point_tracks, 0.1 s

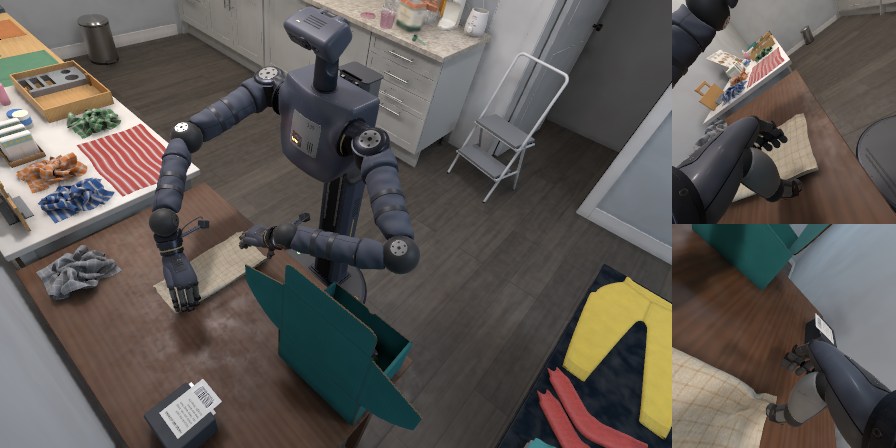R -417 202 1120, -22 76 61, 61 59 -53, 60, tips 15 9 124, 21 84 125, 4 84 125, -12 84 121, -28 86 109. L -239 78 1270, -18 59 79, 77 58 -26, 59, tips 15 -10 124, 21 -84 126, 4 -84 125, -12 -85 122, -28 -86 109. Base. Camera 1057, 11 -70 -71
0: (185.6, 265.0, 1.047)
1: (180.2, 285.4, 1.141)
2: (192.2, 305.0, 1.099)
3: (0.015, 0.009, 0.124)
4: (0.021, 0.084, 0.125)
5: (0.004, 0.084, 0.125)
6: (-0.012, 0.084, 0.121)
7: (-0.028, 0.086, 0.109)
10: (261.0, 225.3, 1.176)
11: (268.8, 255.0, 1.260)
12: (250.8, 240.0, 1.281)
13: (0.015, -0.010, 0.124)
14: (0.021, -0.084, 0.126)
15: (0.004, -0.084, 0.125)
16: (-0.012, -0.085, 0.122)
17: (-0.028, -0.086, 0.109)
base: (0.000, 0.000, 0.000)

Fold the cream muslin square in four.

0: (185.6, 265.1, 1.048)
1: (180.3, 285.4, 1.142)
2: (192.3, 305.1, 1.099)
7: (-0.027, 0.087, 0.110)
10: (260.9, 225.5, 1.176)
11: (268.9, 255.2, 1.260)
12: (250.7, 240.1, 1.281)
13: (0.015, -0.010, 0.125)
14: (0.021, -0.085, 0.126)
17: (-0.028, -0.087, 0.109)
